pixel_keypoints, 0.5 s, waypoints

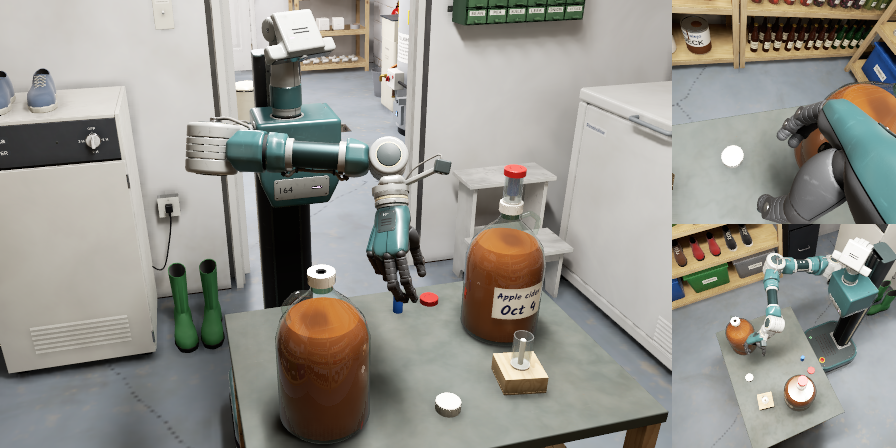R 137 103 1117, 37 85 37, -38 50 -78, 60, tips 15 9 124, 23 84 126, 6 84 125, -10 40 66, -21 39 59. Base. Camera 792, -1 -90 -43

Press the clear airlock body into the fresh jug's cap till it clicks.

R553528514582592515569634512t499500500i500500500m500500500r500500500l499500500 B500500500
